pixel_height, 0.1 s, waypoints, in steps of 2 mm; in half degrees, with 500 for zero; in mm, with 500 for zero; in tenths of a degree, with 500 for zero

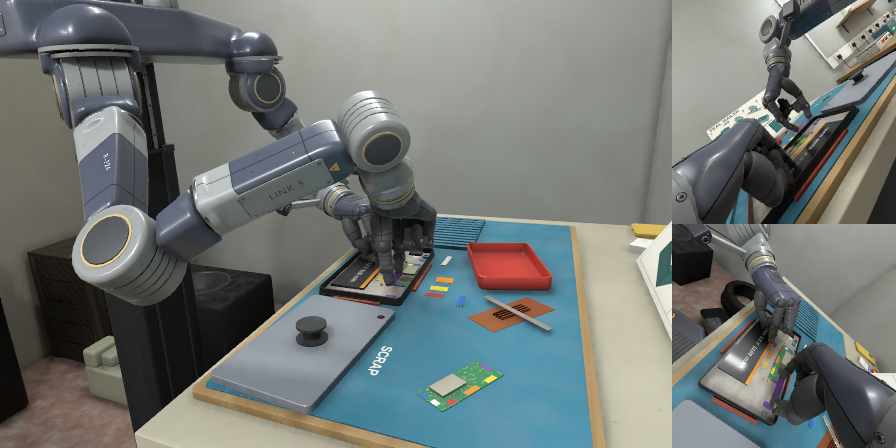R 71 255 623, 0 100 0, 41 0 91, 18, tips 15 24 124, 15 69 125, 6 44 66, -9 41 58, -21 40 53. L 62 275 726, 37 77 -52, -40 64 66, 0, tips 21 -44 80, 17 -48 125, 6 -44 75, -10 -40 66, -22 -39 60. Base. Camera 1140, -1 28 96, 100 5 0

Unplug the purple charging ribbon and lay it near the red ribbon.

R395268443500500500486t502518495i503484495m500501497r499501498l500500499 L382265425503499501500t500500500i505525486m500501501r500500501l500500500 B500500500
